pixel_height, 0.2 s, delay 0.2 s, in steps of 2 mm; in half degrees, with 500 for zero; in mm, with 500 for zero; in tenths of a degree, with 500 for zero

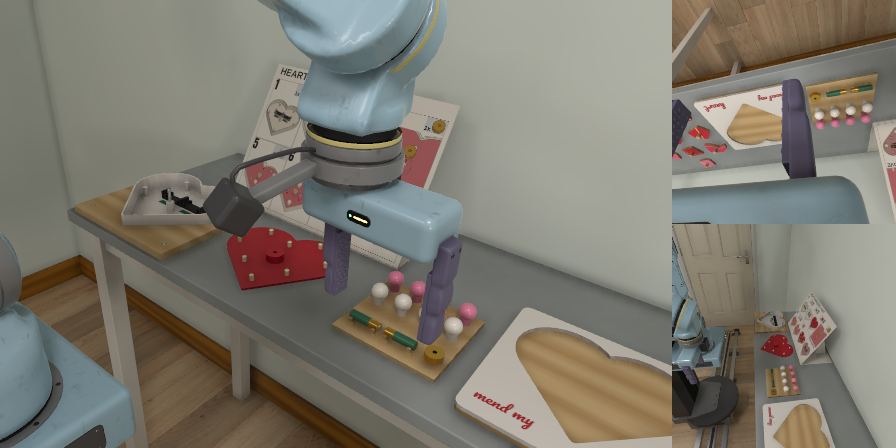R 19 227 339, 0 100 0, -78 0 63, 72. Base. Camera 1303, 3 47 88, 100 -6 0

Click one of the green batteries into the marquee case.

R371278516500547500483 B500500500
